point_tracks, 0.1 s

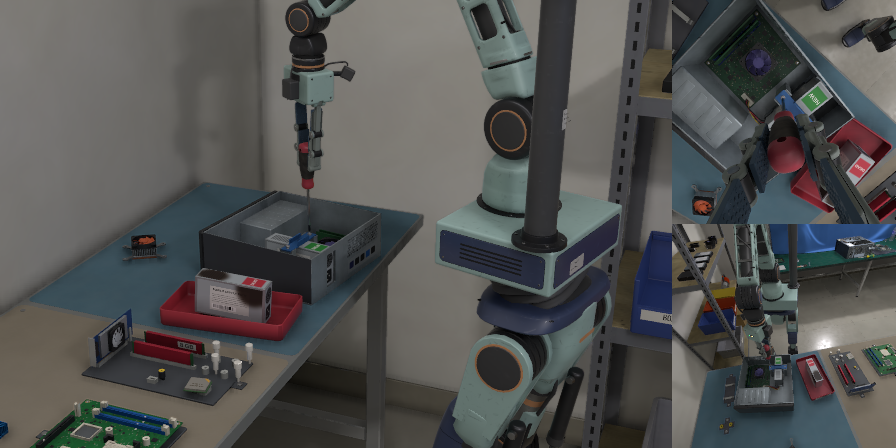R -54 -133 2101, -1 92 38, 54 32 -78, 29. Base. Camera 945, 0 -92 -38
0: (307.5, 98.1, 2.055)
1: (301.5, 153.0, 2.120)
2: (314.2, 159.7, 2.082)
base: (0.000, 0.000, 0.000)

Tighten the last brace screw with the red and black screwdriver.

0: (307.5, 96.3, 2.054)
1: (302.6, 151.9, 2.115)
2: (312.9, 157.3, 2.084)
